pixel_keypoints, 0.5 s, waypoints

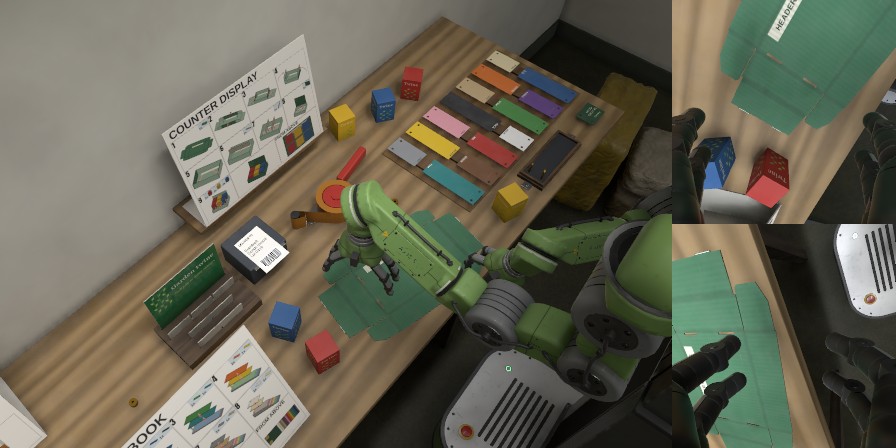R 343 132 1330, -18 32 93, 46 86 -21, 70, tips 18 -43 147, 18 43 146, -18 43 146, -18 -43 146. L 54 104 1253, 1 55 83, 92 32 -22, 126, tips 18 74 147, 18 -74 147, -18 -74 147, -18 74 147. Base. Camera 1272, -1 -55 -84

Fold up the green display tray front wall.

R670574514632565511657615517t500501500i500500500m500501500r500500500 L527503543542583525509511554 B500500500
